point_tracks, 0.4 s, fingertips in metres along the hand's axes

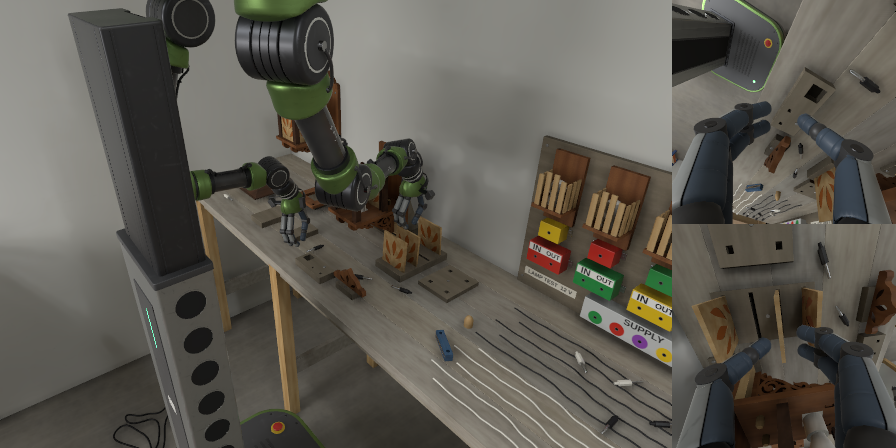R 219 -8 1517, -6 90 43, -81 22 -55, 28, tips 0 -23 146, 12 22 147, -12 22 147. L -115 45 1531, 11 94 32, 52 -33 79, 29, tips 0 24 146, 12 -22 146, -12 -22 146. Base. Camera 1711, -3 -87 -50
0: (413.0, 183.1, 1.465)
1: (413.9, 218.7, 1.531)
2: (402.2, 222.2, 1.504)
3 thumb: (0.000, -0.023, 0.146)
4 index: (0.012, 0.022, 0.147)
5 middle: (-0.012, 0.022, 0.147)
10: (291.7, 200.0, 1.493)
11: (301.8, 235.1, 1.550)
12: (292.4, 240.7, 1.512)
13 thumb: (0.000, 0.024, 0.146)
14 index: (0.012, -0.022, 0.146)
15 middle: (-0.012, -0.022, 0.146)
base: (0.000, 0.000, 0.000)

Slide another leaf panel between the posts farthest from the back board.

0: (413.0, 191.6, 1.478)
1: (412.3, 226.9, 1.541)
2: (403.3, 229.6, 1.520)
3 thumb: (0.000, -0.018, 0.146)
4 index: (0.012, 0.017, 0.147)
5 middle: (-0.012, 0.016, 0.147)
10: (291.7, 200.0, 1.493)
11: (301.8, 235.1, 1.550)
12: (292.5, 240.8, 1.512)
13 thumb: (0.000, 0.023, 0.146)
15 middle: (-0.012, -0.023, 0.146)
